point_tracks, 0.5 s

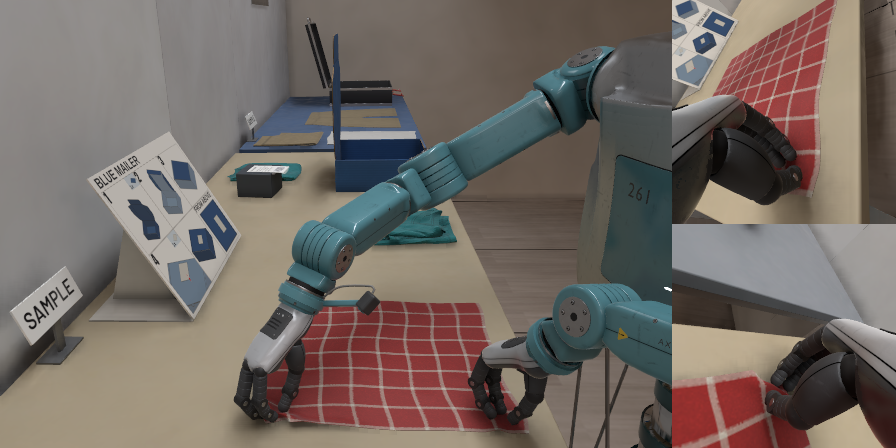R -79 247 770, 2 94 34, -74 24 -63, 9, tips 16 38 121, 21 60 123, 4 65 123. L 225 248 747, 2 94 34, 60 26 -75, 9, tips 16 -40 121, 21 -62 123, 4 -65 124. Base. Camera 503, -2 -94 -34
0: (271.1, 328.2, 0.729)
1: (285.1, 401.8, 0.779)
2: (267.8, 411.3, 0.761)
3: (0.016, 0.038, 0.121)
4: (0.021, 0.060, 0.123)
5: (0.004, 0.065, 0.123)
10: (515.3, 332.2, 0.706)
11: (516.6, 418.3, 0.736)
12: (498.3, 407.1, 0.758)
13: (0.016, -0.040, 0.121)
14: (0.021, -0.062, 0.123)
15: (0.004, -0.065, 0.124)
base: (0.000, 0.000, 0.000)

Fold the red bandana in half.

0: (274.4, 329.5, 0.735)
1: (285.7, 403.7, 0.782)
2: (273.9, 410.3, 0.769)
3: (0.017, 0.057, 0.115)
4: (0.020, 0.048, 0.119)
5: (0.005, 0.057, 0.122)
10: (512.1, 333.3, 0.710)
11: (515.8, 420.1, 0.738)
12: (493.6, 406.5, 0.764)
13: (0.015, -0.034, 0.125)
14: (0.021, -0.064, 0.125)
15: (0.004, -0.064, 0.126)
